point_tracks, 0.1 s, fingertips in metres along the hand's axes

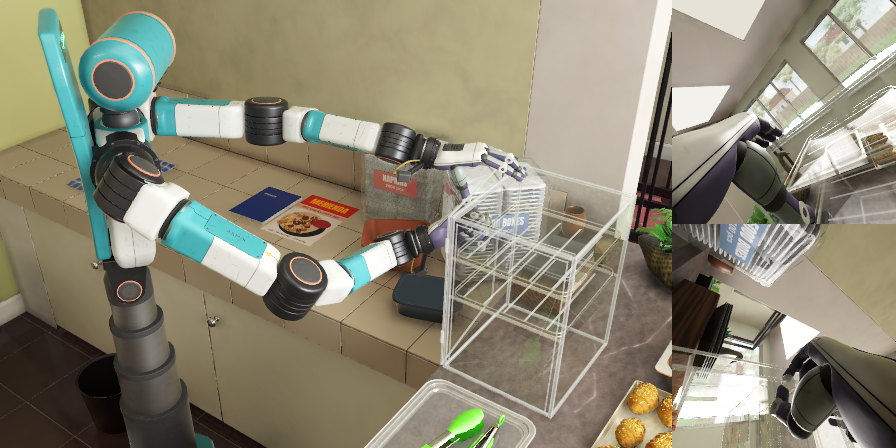R 337 24 1531, 84 24 -49, 45 -81 39, 0, tips 18 37 104, 19 58 104, 7 33 70, -8 29 64, -17 32 56. L 315 -65 1422, 66 72 20, -69 48 54, 93, tips 15 9 122, 21 -105 118, 4 -108 122, -12 -106 119, -29 -102 98. Camera 983, -3 -87 -50
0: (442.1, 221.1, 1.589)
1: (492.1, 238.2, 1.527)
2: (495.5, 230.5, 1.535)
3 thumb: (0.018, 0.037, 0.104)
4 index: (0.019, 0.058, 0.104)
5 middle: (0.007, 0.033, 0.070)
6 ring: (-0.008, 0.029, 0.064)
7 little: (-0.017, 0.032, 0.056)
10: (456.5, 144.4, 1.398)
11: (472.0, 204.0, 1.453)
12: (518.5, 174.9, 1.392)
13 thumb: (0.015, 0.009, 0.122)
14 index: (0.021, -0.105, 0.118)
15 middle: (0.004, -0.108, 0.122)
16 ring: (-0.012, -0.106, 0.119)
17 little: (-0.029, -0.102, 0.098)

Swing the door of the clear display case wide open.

0: (443.5, 221.9, 1.591)
1: (493.5, 239.1, 1.529)
2: (496.9, 231.5, 1.536)
3 thumb: (0.021, 0.055, 0.091)
4 index: (0.023, 0.041, 0.091)
6 ring: (-0.008, 0.029, 0.063)
7 little: (-0.017, 0.032, 0.057)
10: (460.3, 147.3, 1.398)
11: (473.5, 206.2, 1.453)
12: (517.7, 182.5, 1.399)
13 thumb: (0.015, 0.010, 0.122)
14 index: (0.021, -0.099, 0.120)
15 middle: (0.005, -0.082, 0.125)
16 ring: (-0.012, -0.102, 0.121)
17 little: (-0.028, -0.102, 0.098)
